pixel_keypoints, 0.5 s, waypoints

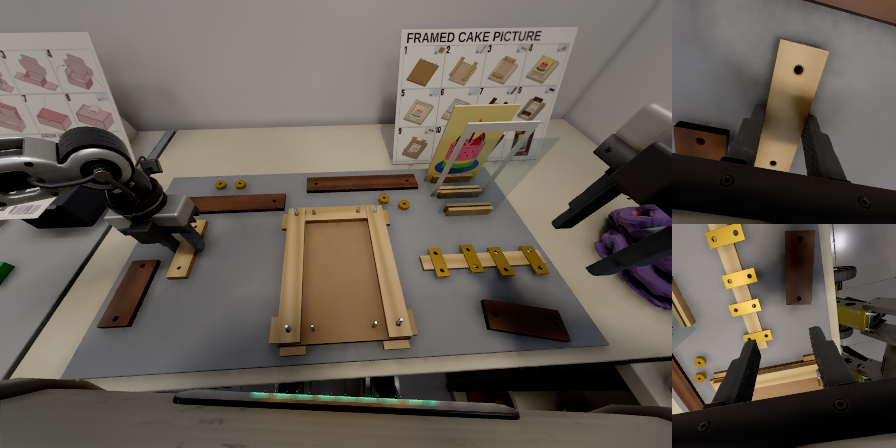R 270 19 241, 0 60 80, 5 80 -60, 48. L -297 43 448, 0 60 80, 100 -5 3, 35. Base. Head 2 53. Camera 407, 0 -60 -80

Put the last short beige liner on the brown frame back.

R888375499 L299428355352505387340507386 B500500500 E500500
